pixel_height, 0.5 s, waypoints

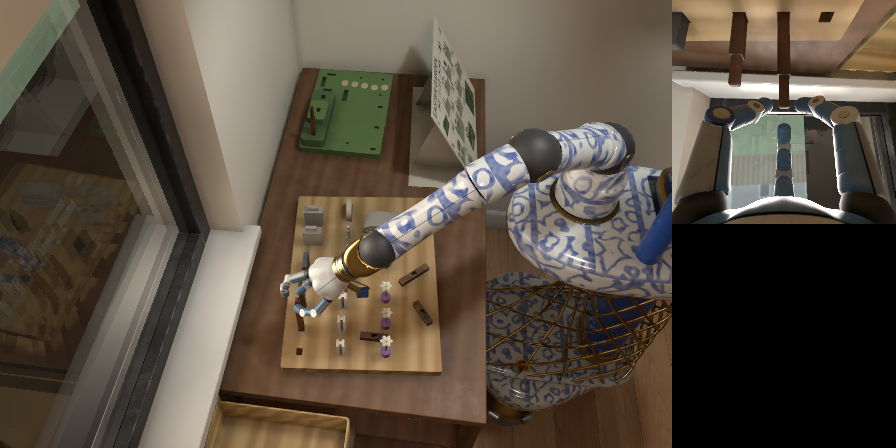R -127 1135 672, -69 72 2, -40 -35 -85, 31, tips 0 -24 147, 20 11 147, -20 12 147. Base. Camera 1299, -3 79 61, 100 4 0

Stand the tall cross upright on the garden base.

R297309106500500500501t500500500i500500500m499500500 B500500500
